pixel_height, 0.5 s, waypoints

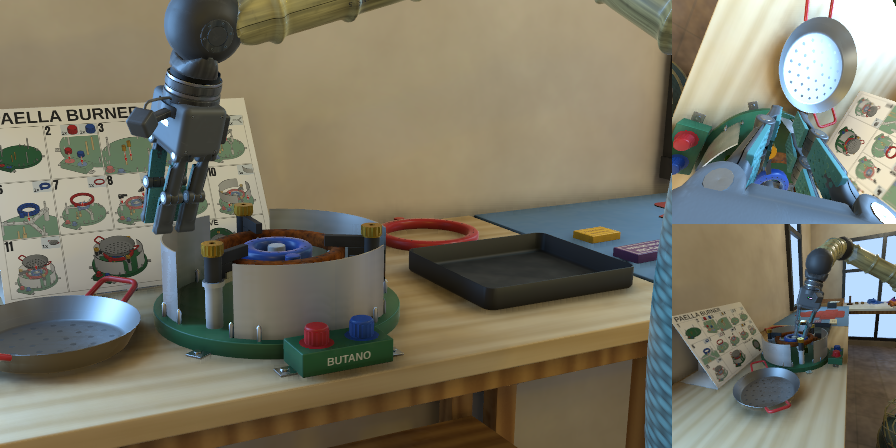R -198 247 1075, -24 96 18, -59 -29 76, 18. Base. Camera 406, 0 24 97, 100 0 0

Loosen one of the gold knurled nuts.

R208206158472565479500 B500500500
